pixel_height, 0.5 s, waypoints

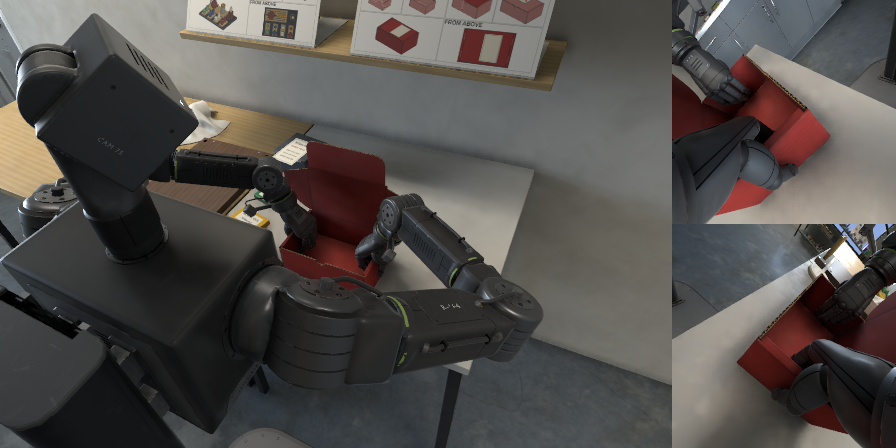R 30 790 670, 21 97 -10, -86 23 45, 5, tips 13 31 103, 17 49 103, 3 50 103, -10 49 102, -23 50 91. L -155 792 768, -17 98 11, -84 -20 51, 5, tips 14 -31 104, 17 -48 105, 3 -48 104, -10 -47 102, -23 -45 92. Base. Camera 817, -5 69 73, 100 8 0

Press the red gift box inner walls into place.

R375272024500500500513t500491500i501508501m500508501r500509500l500509500 L297246023500500500512t500508500i500492500m500493500r500491500l500492500 B500500500
